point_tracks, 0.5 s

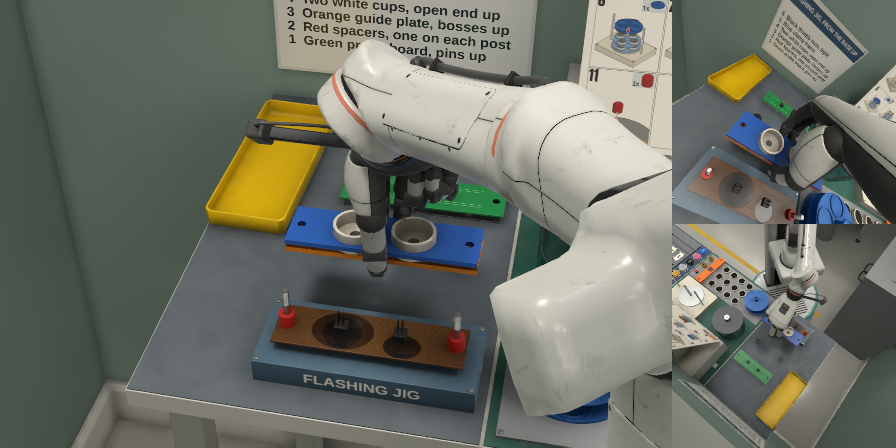R 52 13 1210, 3 78 62, 22 -61 76, 52, tips 22 28 177, 33 102 178, 9 102 178, -14 60 79, -31 59 72. Base. Camera 892, -3 -77 -63
0: (383.3, 143.5, 1.135)
1: (376.9, 256.5, 1.183)
2: (389.6, 215.2, 1.237)
3: (0.022, 0.028, 0.177)
4: (0.033, 0.102, 0.178)
5: (0.009, 0.102, 0.178)
6: (-0.014, 0.060, 0.079)
7: (-0.031, 0.059, 0.072)
base: (0.000, 0.000, 0.000)

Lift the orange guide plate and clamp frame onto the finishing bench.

0: (397.6, 125.9, 1.217)
1: (392.2, 227.9, 1.271)
2: (401.3, 197.3, 1.314)
3: (0.024, 0.054, 0.171)
4: (0.032, 0.089, 0.175)
5: (0.009, 0.089, 0.174)
6: (-0.015, 0.062, 0.079)
